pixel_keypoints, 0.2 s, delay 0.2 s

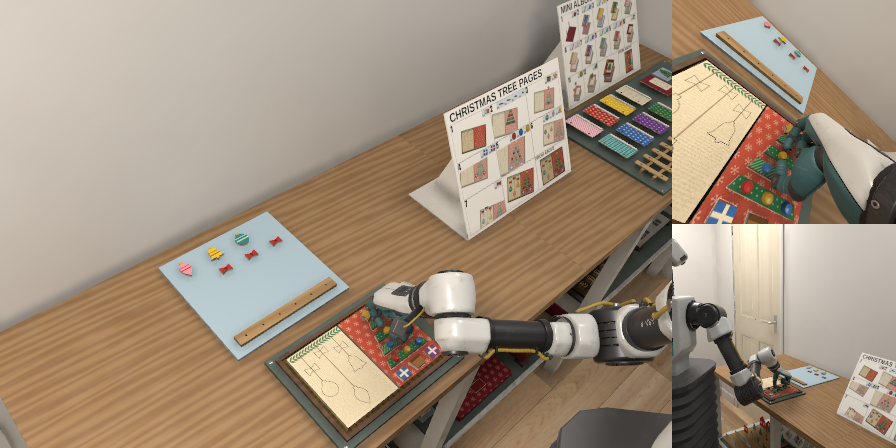R 97 205 1199, -6 72 69, -66 -54 51, 9, tips 18 29 107, 19 61 108, 6 45 65, -10 42 58, -22 41 53. Base. Camera 1008, 9 -70 -71

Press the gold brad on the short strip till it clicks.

R557595497553660498545649496t500501500i500502500m500499508r500497505l501498504 B500500500
